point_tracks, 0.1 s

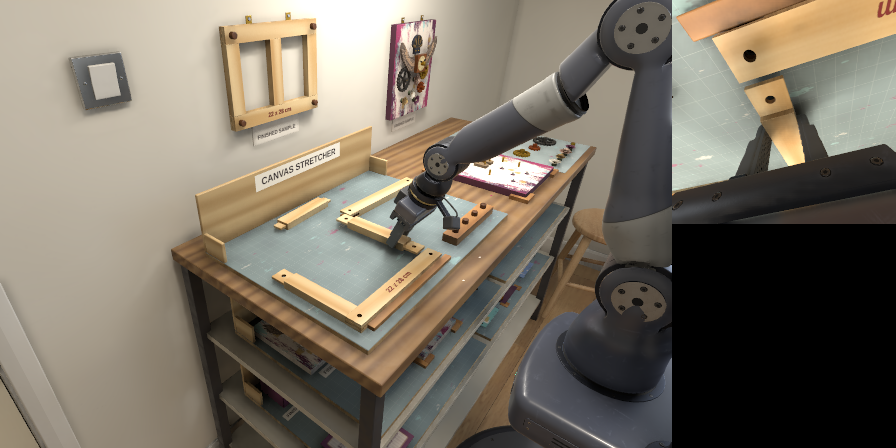R 135 29 938, -31 66 68, -64 38 -66, 33. Base. Camera 535, 1 -86 -50
0: (421.3, 197.4, 0.857)
1: (403.4, 231.4, 0.956)
2: (390.1, 241.1, 0.921)
base: (0.000, 0.000, 0.000)

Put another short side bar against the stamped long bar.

0: (421.6, 198.6, 0.858)
1: (402.6, 233.1, 0.954)
2: (391.5, 241.2, 0.925)
